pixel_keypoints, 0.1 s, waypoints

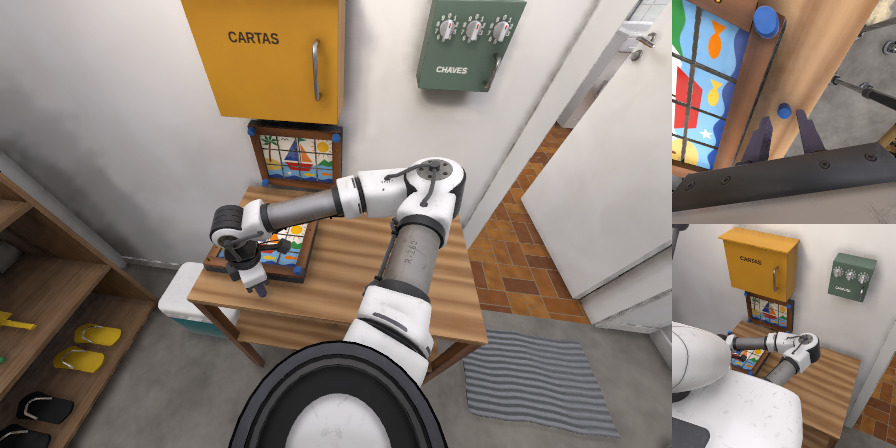R -193 152 638, 0 66 76, 49 66 -57, 34. Base. Camera 632, 0 -65 -76

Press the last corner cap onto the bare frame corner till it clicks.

R410550502418577501425603501 B500500500
